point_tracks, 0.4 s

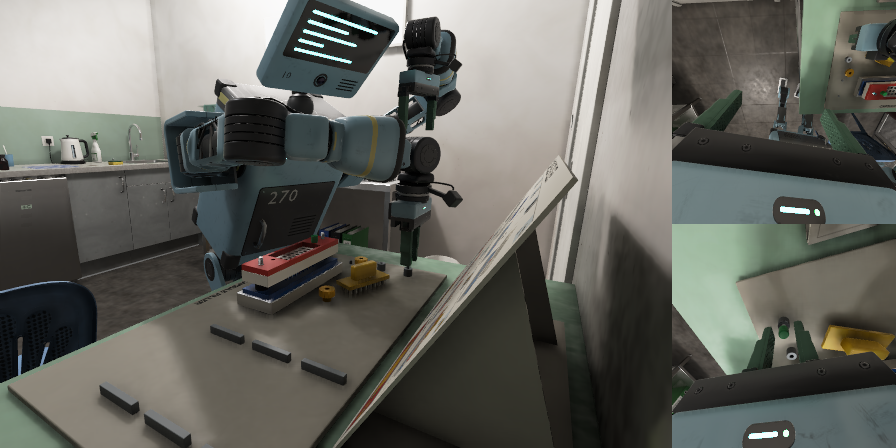R 151 69 743, -2 97 23, -51 19 -84, 29. L 204 -250 906, -2 97 23, -71 15 -69, 110. Base. Camera 282, 2 -97 -23
0: (411.8, 198.8, 0.715)
1: (411.9, 253.2, 0.763)
2: (404.0, 259.5, 0.722)
10: (419.3, 73.0, 0.879)
11: (400.9, 122.7, 0.861)
12: (429.8, 124.8, 0.951)
base: (0.000, 0.000, 0.000)

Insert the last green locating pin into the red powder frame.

0: (411.9, 199.7, 0.715)
1: (409.9, 255.8, 0.751)
2: (406.6, 258.4, 0.734)
10: (419.4, 73.0, 0.879)
11: (401.0, 122.8, 0.862)
12: (429.8, 124.9, 0.951)
